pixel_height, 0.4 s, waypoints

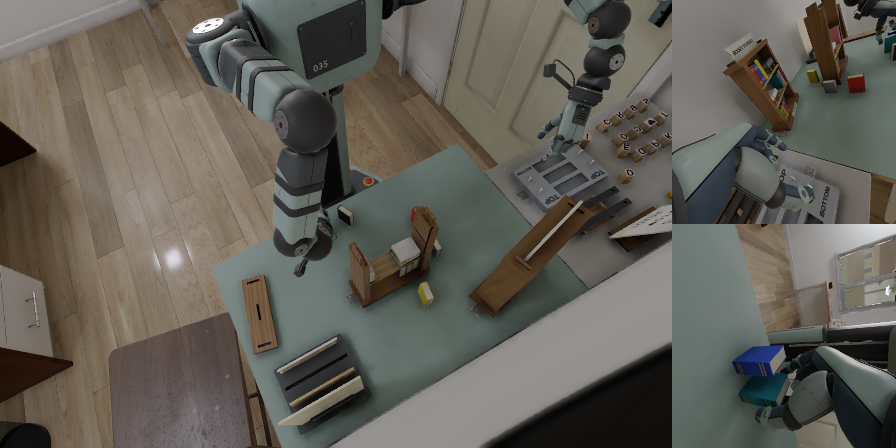R -99 844 427, 37 90 23, -53 0 85, 32, tips 13 9 105, 13 69 106, 5 37 62, -9 34 55. L 420 748 565, -30 95 4, 13 0 99, 38, tips 13 -5 104, 13 -73 105, 5 -36 62, -8 -34 56. Base. Camera 891, -8 89 46, 100 9 0

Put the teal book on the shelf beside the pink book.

R326226047500500500490t500506500i500492500m500500499r500500500 L542146143500500500501t500501500i500500500m500499499r500500500 B500500500
